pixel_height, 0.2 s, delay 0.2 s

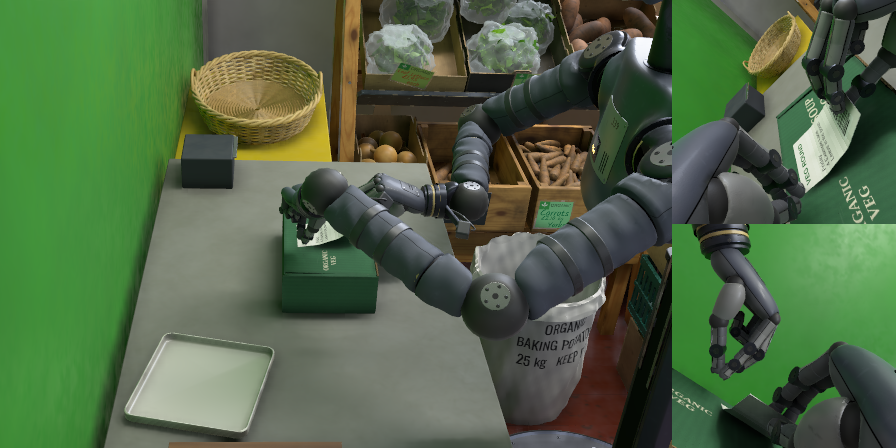R 70 836 1385, -81 58 -8, -58 -82 -5, 0, tips 15 42 123, 23 54 124, 6 54 124, -10 43 56, -22 42 51. L -11 831 1316, -16 97 20, 11 22 -97, 0, tips 15 -41 124, 24 -50 125, 6 -50 125, -10 -41 61, -21 -40 55. Base. Camera 954, 3 52 85, 100 -5 0

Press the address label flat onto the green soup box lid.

R352225104500500502500t499507498i500495498m499494497r500500500l500500500 L305234123500500500500t500496500i500502500m500501499r500500500l500500500 B500500500
